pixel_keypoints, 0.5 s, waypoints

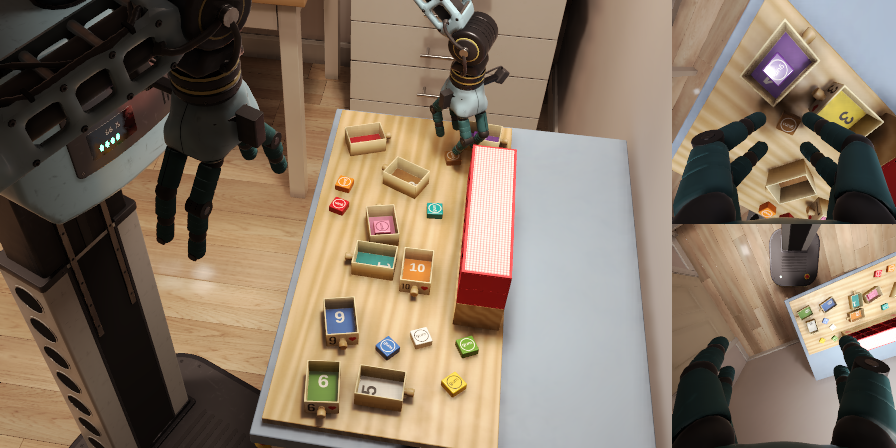R -108 -28 780, 0 67 74, 53 -63 56, 112, tips 19 -66 131, 19 66 131, -19 66 131, -19 -66 131. L 224 -162 1492, -1 64 77, 49 67 -56, 36, tips 19 26 131, 19 -26 131, -19 -26 131, -19 26 131. Base. Camera 1873, -1 -67 -74

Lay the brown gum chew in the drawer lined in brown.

R374309500346519500428395500 L614296497611391492605357499t500500500i500500500m500500500r500500500 B500500500
